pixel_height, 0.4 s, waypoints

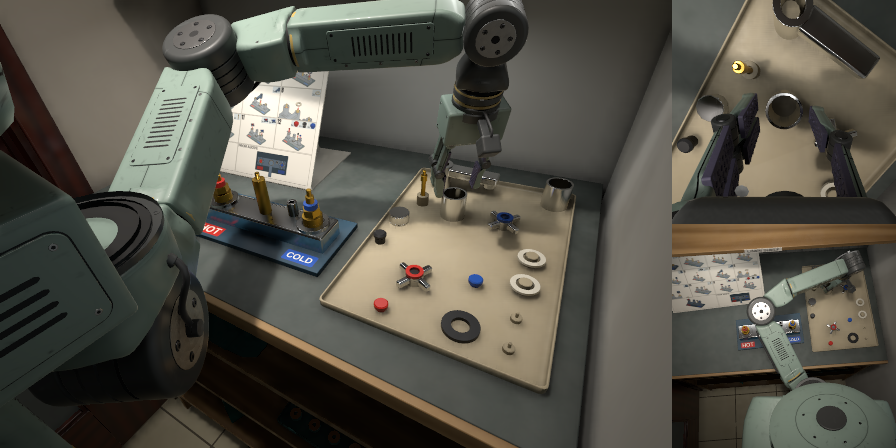R 175 323 543, -1 97 24, 100 0 4, 51. Base. Camera 403, -5 59 81, 100 9 0

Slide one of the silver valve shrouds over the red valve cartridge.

R454193052
